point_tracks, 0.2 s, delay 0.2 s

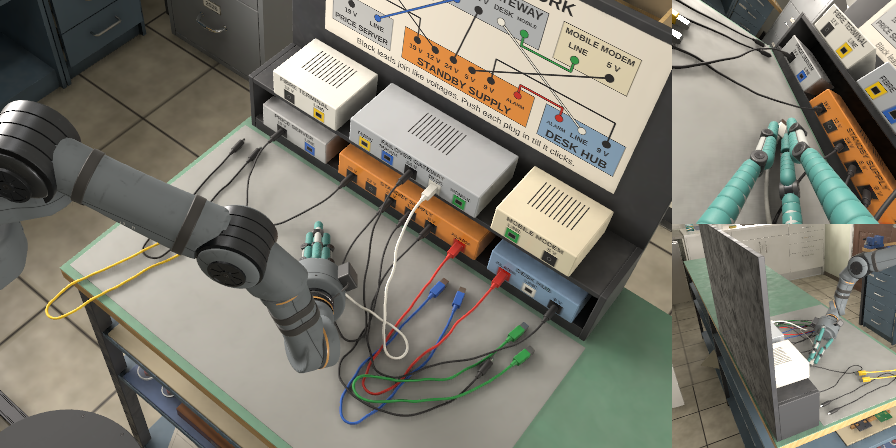R -32 21 1533, 2 -54 84, 5 -84 -54, 16. Base. Camera 1257, 4 -60 -80
0: (314.9, 274.0, 1.432)
1: (316.9, 242.9, 1.543)
2: (317.6, 226.1, 1.524)
base: (0.000, 0.000, 0.000)

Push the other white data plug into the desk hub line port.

0: (315.0, 259.2, 1.399)
1: (317.0, 224.9, 1.506)
2: (317.3, 215.2, 1.495)
